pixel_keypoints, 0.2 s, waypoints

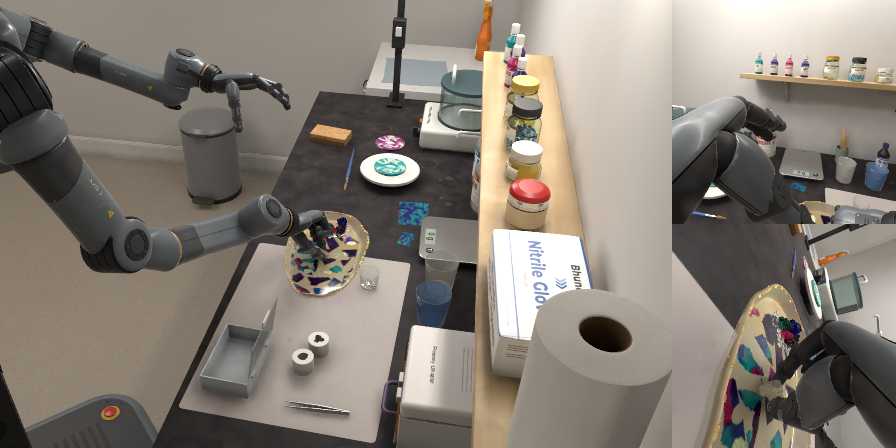R -30 60 1585, 52 73 44, 32 -65 69, 3, tips 16 32 123, 25 59 125, 6 45 63, -14 43 56. L -166 -245 1550, 49 86 -12, -87 49 -4, 96, tips 17 13 122, 29 -106 123, 6 -107 125, -18 -107 121. Camera 1004, 1 -81 -59

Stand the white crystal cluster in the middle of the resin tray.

R457480500484545499489531502t500499500i500501500m500500500r500500500 L400268500
